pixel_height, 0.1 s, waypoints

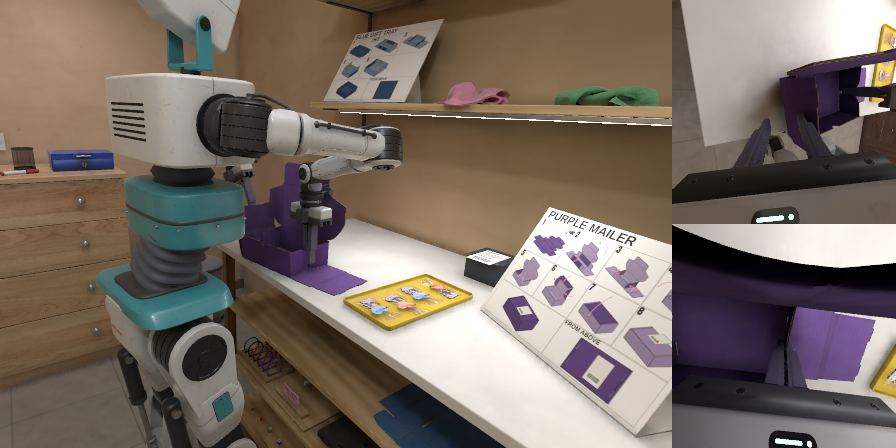R -60 421 1128, 0 100 0, 73 0 -69, 2. L -277 342 1318, 34 89 -31, 66 -46 -59, 50. Base. Camera 459, 1 26 96, 100 -5 0

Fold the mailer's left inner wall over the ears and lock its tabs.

R308259036501499502498 L258219109499501500501 B500500500
